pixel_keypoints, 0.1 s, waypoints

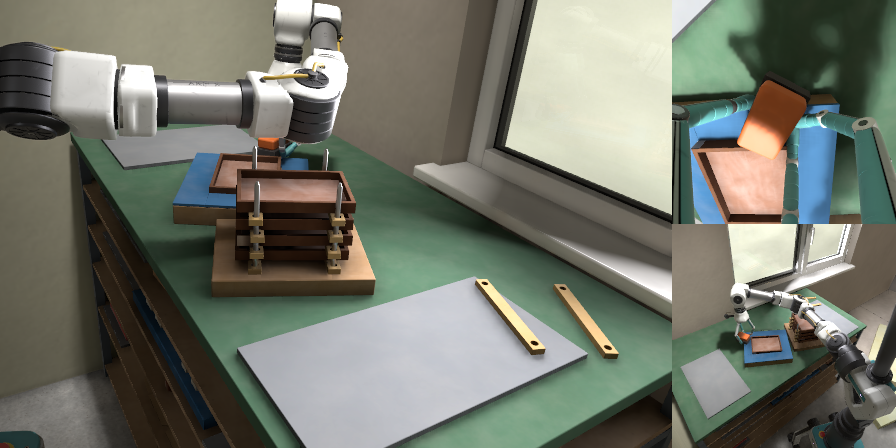R -129 -161 1287, -13 91 39, 85 31 -42, 35, tips 0 -42 199, 5 14 194, -4 15 194. Base. Camera 1290, 8 -89 -44

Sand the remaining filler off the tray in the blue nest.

R453311504440387502455394507t500535491i485481491m509476493 B500500500
